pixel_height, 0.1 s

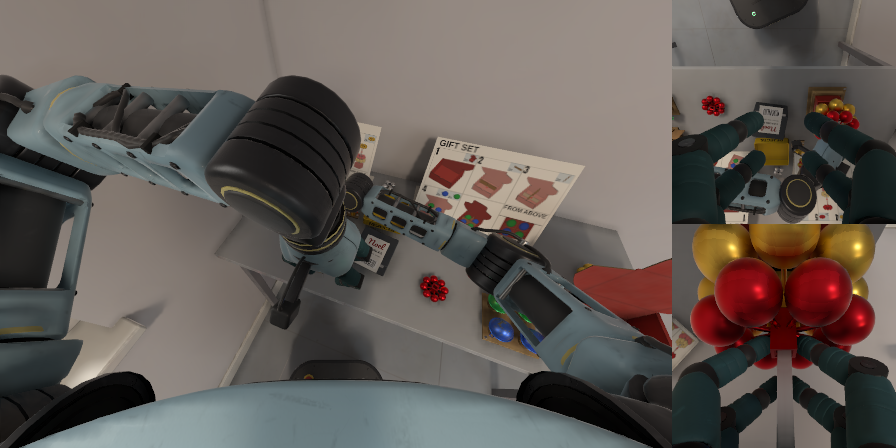R -95 525 387, -62 76 21, -34 -1 -94, 15, tips 19 -16 130, 19 16 131, -19 7 128, -19 -6 128. L -10 301 146, 7 98 19, -93 0 36, 31, tips 18 23 131, 19 -24 131, -19 -24 131, -19 24 131. Base. Head 0 54. Camera 701, 0 81 58, 100 0 0

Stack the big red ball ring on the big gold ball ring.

R302220175500500500508t500494500i500505500m500507500r500492500 L328261399500500500499i500500500m500500500r500499500 B500500500
